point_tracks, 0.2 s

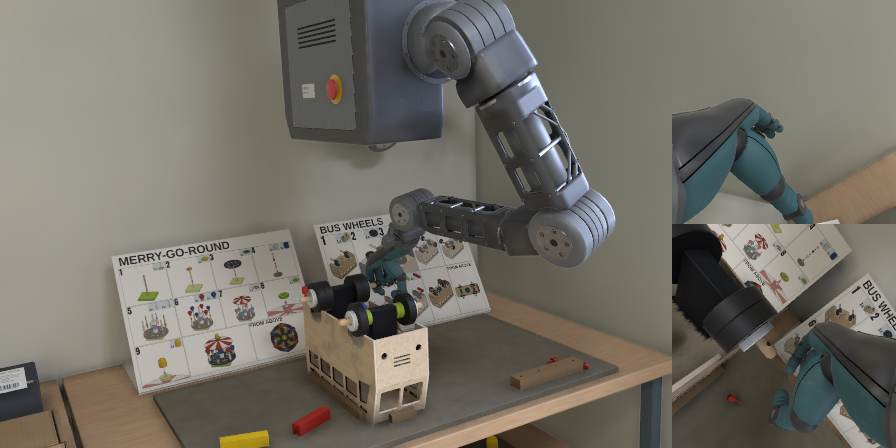R 114 155 1451, 21 95 25, -64 -6 77, 12, tips 17 28 107, 17 66 108, 6 43 72, -10 40 66. L 407 -298 1597, 6 98 19, -89 14 -44, 96, tips 15 12 123, 21 -106 124, 4 -106 125, -13 -107 122. Base. Camera 589, -6 -98 -19
0: (377.7, 243.1, 1.421)
1: (394.1, 297.4, 1.439)
2: (383.6, 295.4, 1.463)
3: (0.017, 0.028, 0.107)
4: (0.017, 0.066, 0.108)
5: (0.006, 0.043, 0.072)
6: (-0.010, 0.040, 0.066)
10: (509.5, 42.0, 1.574)
11: (490.3, 96.6, 1.572)
12: (529.1, 93.8, 1.622)
13: (0.015, 0.012, 0.123)
14: (0.021, -0.106, 0.124)
15: (0.004, -0.106, 0.125)
16: (-0.013, -0.107, 0.122)
base: (0.000, 0.000, 0.000)

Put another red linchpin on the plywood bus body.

0: (383.9, 266.0, 1.441)
1: (397.1, 321.0, 1.452)
2: (385.1, 319.2, 1.474)
3: (0.018, 0.028, 0.107)
5: (0.006, 0.043, 0.074)
10: (509.6, 42.0, 1.574)
11: (490.4, 96.6, 1.572)
12: (529.2, 93.8, 1.622)
